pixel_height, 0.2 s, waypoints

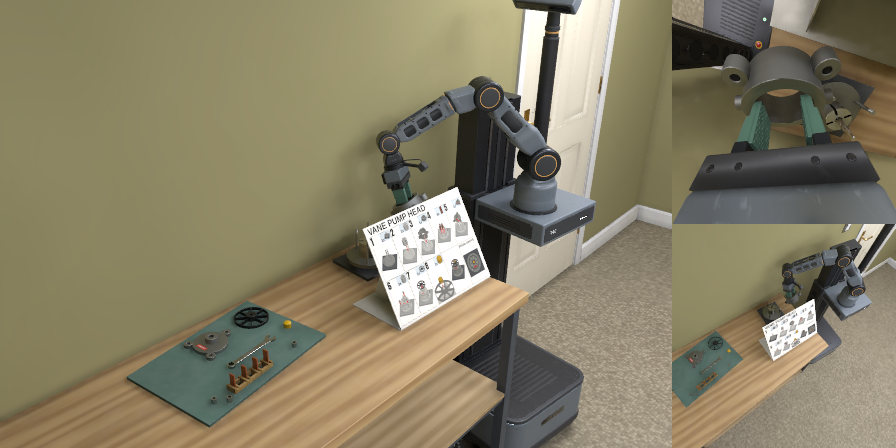R 204 888 2035, 28 95 -11, -35 -1 -93, 39. Base. Camera 1097, -1 43 90, 100 2 0

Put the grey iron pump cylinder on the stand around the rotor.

R404214142499501498521 B500500500
